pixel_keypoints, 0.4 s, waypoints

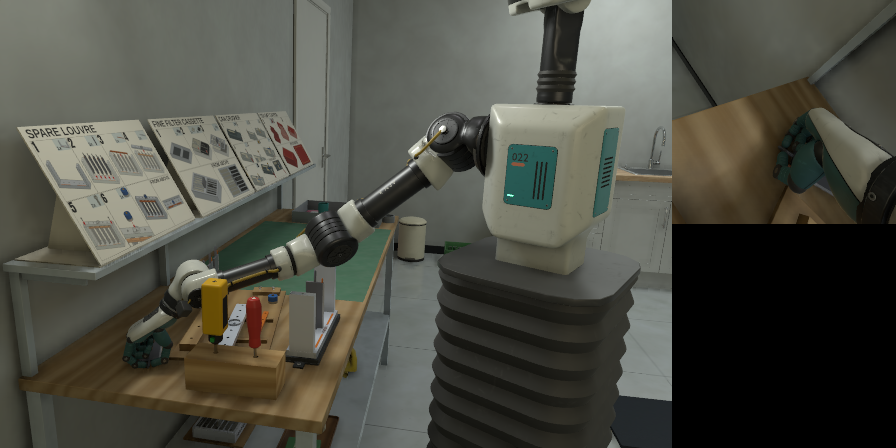R -414 317 1137, -3 97 23, -97 3 -25, 2, tips 17 33 106, 19 55 108, 6 43 74, -10 40 66, -21 39 59. Base. Camera 580, 2 -97 -23

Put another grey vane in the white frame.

R309639500316714500309715501t501505499i501495498m500500497r500500497l500500498 B500500500
